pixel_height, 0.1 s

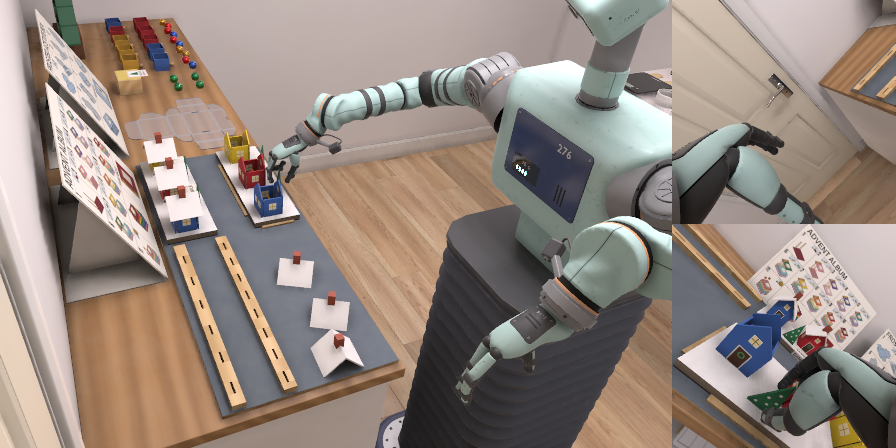R -74 789 1208, -12 99 -3, -94 -13 -31, 15, tips 13 20 105, 13 59 105, 5 36 59. L 239 564 459, 0 100 0, 91 0 42, 81, tips 13 10 103, 18 -89 104, 3 -90 105. Base. Camera 849, 5 60 80, 100 -8 0

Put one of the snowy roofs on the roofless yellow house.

R279177063500500500501t500500500i500500500m500500503 L496377285500500500500 B500500500
